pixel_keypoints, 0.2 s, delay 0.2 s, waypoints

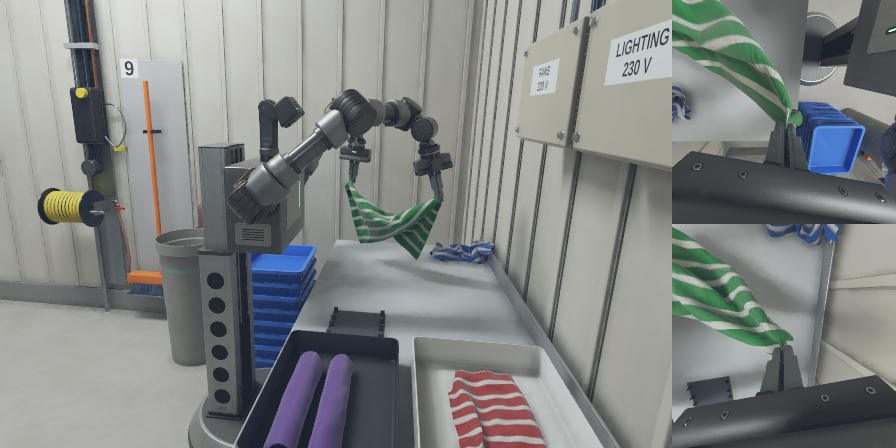R 329 -97 1373, 26 95 20, 96 -27 4, 3. L 63 -170 1636, -10 96 26, -94 -18 28, 3. Base. Camera 558, 1 -97 -25

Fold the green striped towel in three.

R591407494595464493604460494 L518392500514439499516439501 B500500501
